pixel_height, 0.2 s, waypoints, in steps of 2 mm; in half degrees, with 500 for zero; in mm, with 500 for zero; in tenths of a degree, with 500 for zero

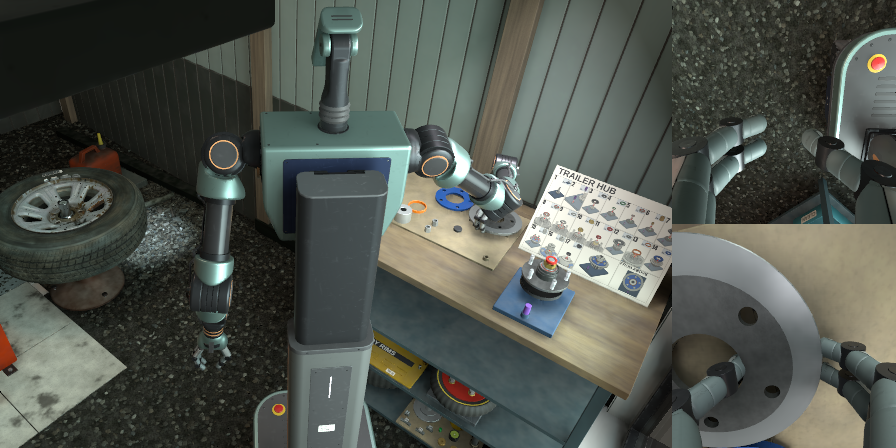R 590 1157 1511, -4 100 -4, -72 -6 -70, 55, tips 0 -38 145, 12 35 146, -12 35 146. L -309 1434 1088, -12 99 -3, 99 12 5, 30, tips 0 24 145, 12 -23 147, -12 -23 147. Base. Camera 2028, 4 62 79, 100 -6 0

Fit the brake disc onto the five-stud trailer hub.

R486220441496500504485t500539485i500468490m500467490 L210363297500500500501t500500500i500500500m500500500 B500500500
